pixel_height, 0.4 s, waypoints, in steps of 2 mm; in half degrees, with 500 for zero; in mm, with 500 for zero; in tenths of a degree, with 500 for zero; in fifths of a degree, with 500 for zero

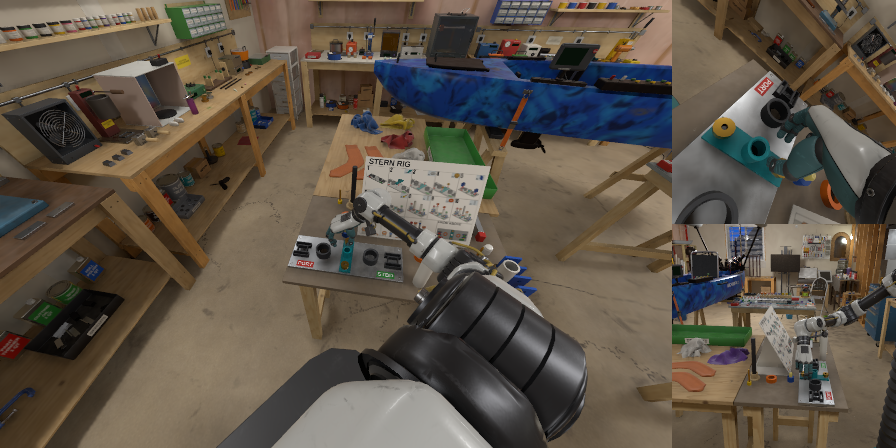R 18 645 509, 0 100 0, -100 0 8, 33, tips 21 21 125, 23 69 125, 6 70 125, -10 41 66, -21 39 59. Base. Head -41 47. Camera 1546, 0 73 68, 100 0 0

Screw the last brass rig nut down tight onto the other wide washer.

R339236451500500500493t494507499i500500500m500500500r500500500l500500500 B500500500 E501500
